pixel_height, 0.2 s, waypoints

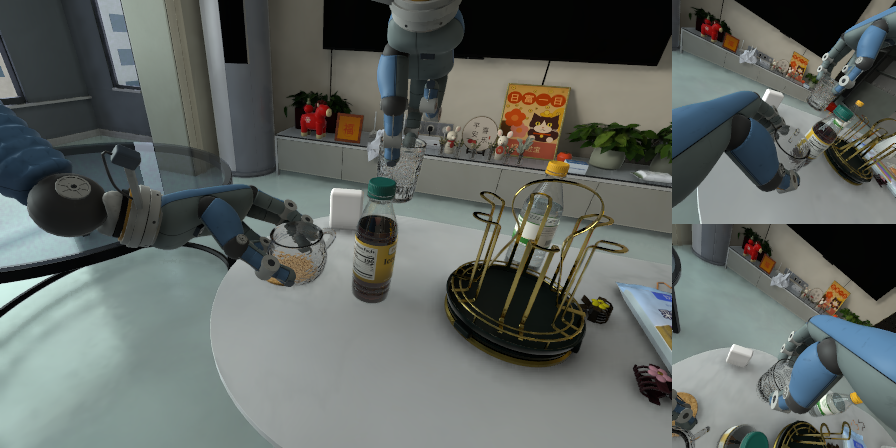R 120 156 602, 2 100 1, 32 -1 95, 71, tips 27 23 198, 42 118 199, 11 122 200, -19 69 90. L -59 315 471, 84 51 -18, -21 0 -98, 90, tips 26 -16 198, 42 -131 199, 11 -132 200, -19 -69 90. Camera 408, 2 48 88, 100 -4 0

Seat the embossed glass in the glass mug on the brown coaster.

R365132271499500500485t501522497i499492499m500486497r500500500 L307229105501491500485t502474498i499511499m500514498r500500500
